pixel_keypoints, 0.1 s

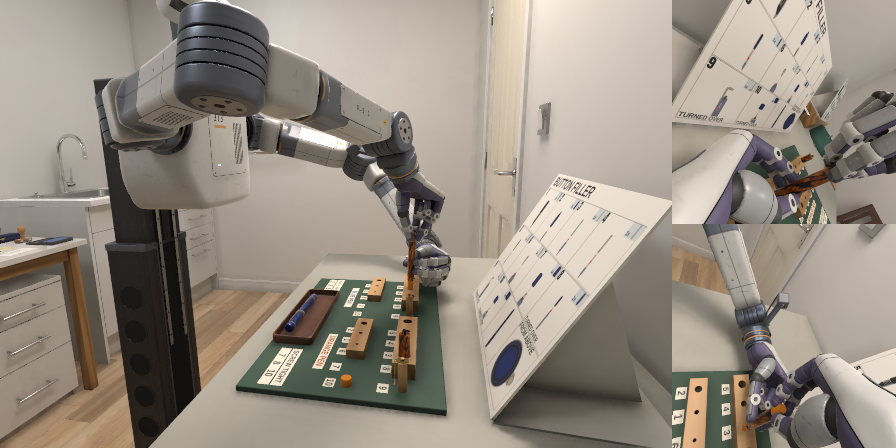R 156 20 782, -1 98 21, 77 -13 63, 2, tips 14 38 123, 23 57 125, 6 54 124, -10 43 56, -22 41 51. L 162 86 799, -72 10 -69, -68 -29 67, 9, tips 15 -33 125, 25 -55 125, 7 -58 126, -10 -43 56, -22 -42 51. Base. Camera 1121, -3 -98 -18

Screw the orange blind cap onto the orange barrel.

R578425500572514505579513495t503518493i498489496m500493497r500500500l500500500 L607547500572557496580563504t505477492i496514494m499510495r500500500l500500500 B500500500
